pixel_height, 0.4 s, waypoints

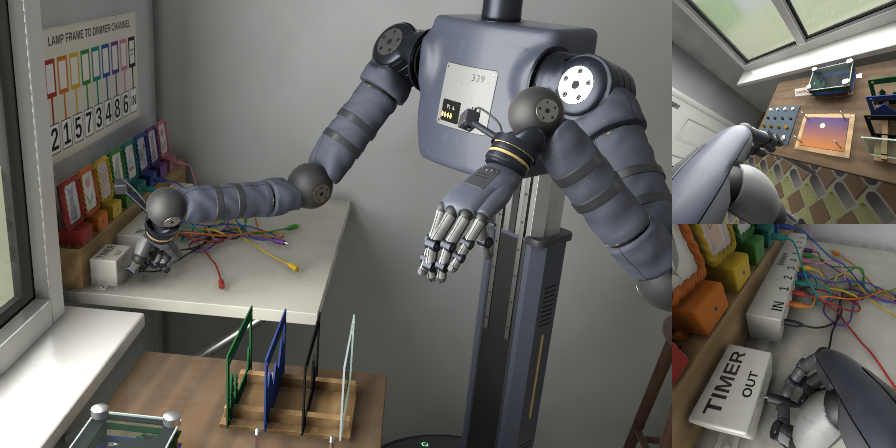R -375 631 1406, -50 86 -4, 22 17 96, 0, tips 18 36 106, 19 56 108, 7 45 63, -10 43 56, -22 42 51. L 185 386 952, 0 100 0, 79 0 61, 96, tips 15 12 123, 21 -106 124, 4 -106 125, -13 -107 122, -28 -104 102. Base. Camera 646, 2 34 94, 100 -5 0

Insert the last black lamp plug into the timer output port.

R130272015500506500500t503518490i503484489m500500500r500500500l500500500 L457259260 B500500500
